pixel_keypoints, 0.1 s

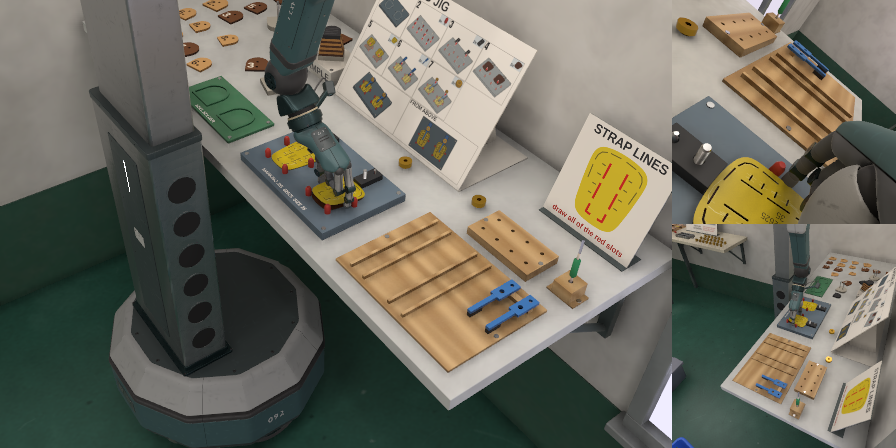R -2 -64 1508, 4 70 71, 58 56 -59, 46, tips 15 5 125, 15 87 125, 6 44 72. Base. Camera 1823, 2 -74 -67

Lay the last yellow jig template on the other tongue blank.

R495375500489436499507461501t500501500i500499500m500500500 B500500500
